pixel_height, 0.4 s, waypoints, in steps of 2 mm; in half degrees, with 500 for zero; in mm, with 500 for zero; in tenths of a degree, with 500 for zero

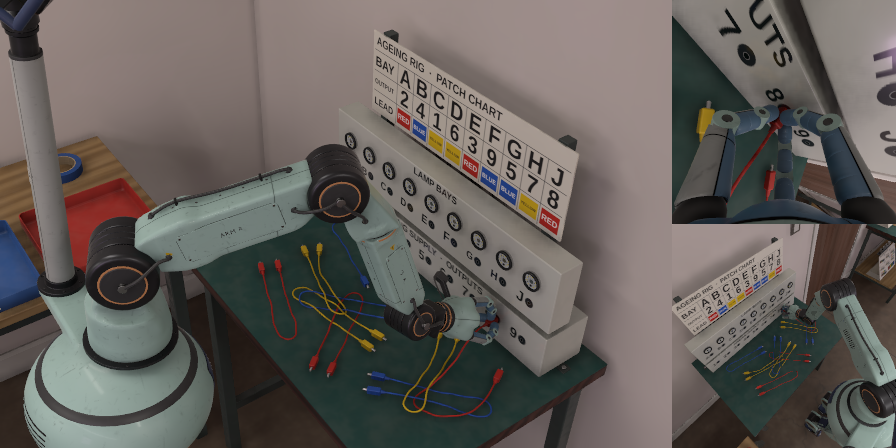R 316 1259 1253, 72 50 47, 68 -43 -59, 8, tips 0 -15 145, 4 1 142, -14 9 146. Base. Camera 2090, 0 63 78, 100 0 0

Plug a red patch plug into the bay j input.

R488318415500500500501t500500500i500500500m500499500 B500500500
